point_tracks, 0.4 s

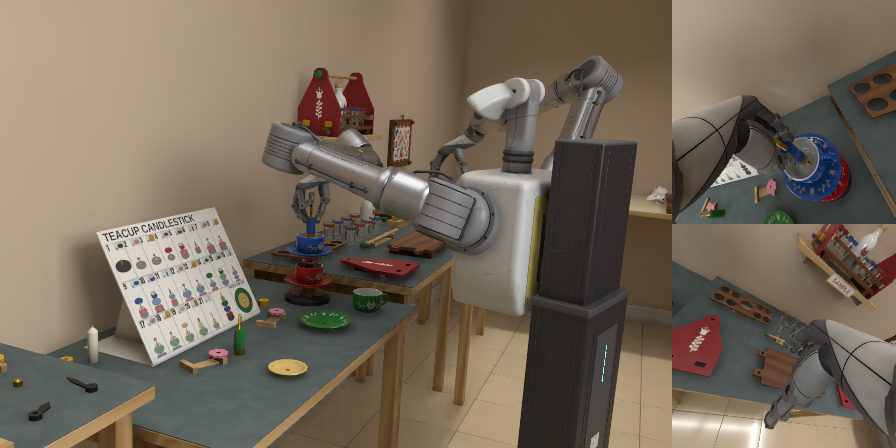R 353 -140 2126, -5 98 18, -76 -16 63, 104, tips 9 -10 133, 25 112 135, 7 113 135, -11 113 131. L -69 -18 1884, -5 98 19, 98 8 -18, 16, tips 16 -34 134, 26 -65 136, 7 -66 136, -11 -47 60. Base. Camera 570, 5 -98 -19
0: (451.2, 139.5, 2.104)
1: (465.6, 180.4, 2.087)
2: (431.2, 175.9, 2.165)
3: (0.009, -0.010, 0.133)
4: (0.025, 0.112, 0.135)
5: (0.007, 0.113, 0.135)
6: (-0.011, 0.113, 0.131)
10: (312.0, 173.2, 1.862)
11: (316.4, 216.9, 1.881)
12: (303.8, 215.8, 1.887)
13: (0.016, -0.034, 0.134)
14: (0.026, -0.065, 0.136)
15: (0.007, -0.066, 0.136)
16: (-0.011, -0.047, 0.060)
base: (0.000, 0.000, 0.000)

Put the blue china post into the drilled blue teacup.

0: (451.1, 139.6, 2.104)
1: (465.5, 180.5, 2.087)
2: (431.2, 176.0, 2.165)
10: (311.5, 181.4, 1.865)
11: (313.2, 224.6, 1.886)
12: (305.9, 224.0, 1.889)
13: (0.020, -0.067, 0.121)
14: (0.023, -0.050, 0.130)
15: (0.006, -0.049, 0.128)
